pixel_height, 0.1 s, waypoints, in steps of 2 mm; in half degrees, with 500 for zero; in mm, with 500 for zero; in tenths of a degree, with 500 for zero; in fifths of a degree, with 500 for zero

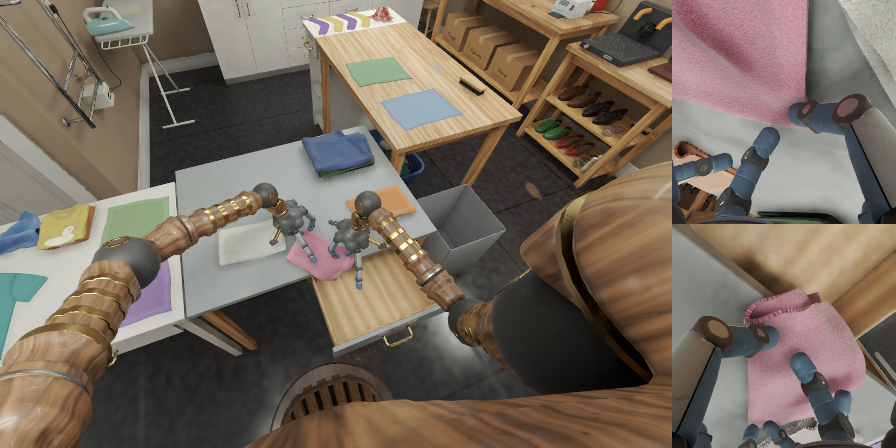R 26 938 493, -25 96 -10, -90 -27 -33, 22, tips 0 -20 177, 146 0 158, 0 22 179, -145 0 158. L -125 937 598, 35 93 13, -87 37 -31, 18, tips 0 18 178, 144 0 159, 0 -20 179, -146 0 157. Base. Head -20 56. Camera 1764, 0 83 56, 100 0 0

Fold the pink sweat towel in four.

R342252416500500501507t500493503i500500500m500500500r499500499 L304230410499500499518t500518508i502500499m500500500r499500500 B501500500 E501500
